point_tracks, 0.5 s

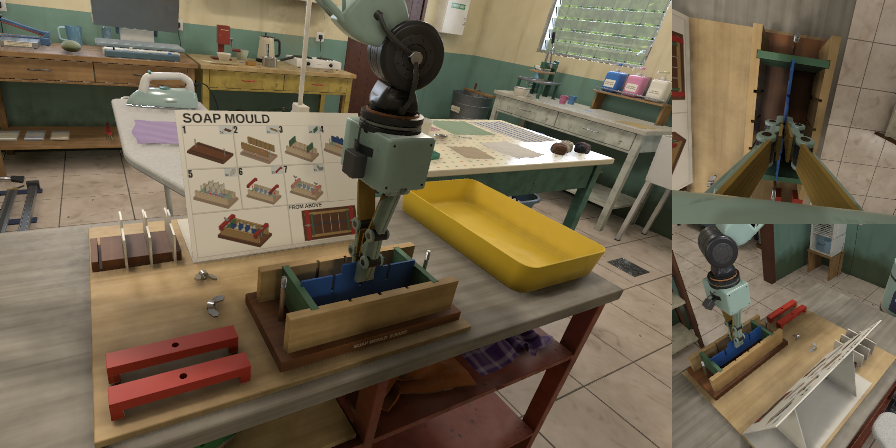R 46 73 706, -13 88 45, 47 45 -76, 3. Camera 484, 13 -89 -45
0: (374.4, 201.6, 0.652)
1: (358.6, 262.3, 0.715)
2: (365.6, 269.5, 0.697)

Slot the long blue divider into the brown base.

0: (373.4, 206.7, 0.656)
1: (358.4, 267.1, 0.718)
2: (364.4, 273.4, 0.702)
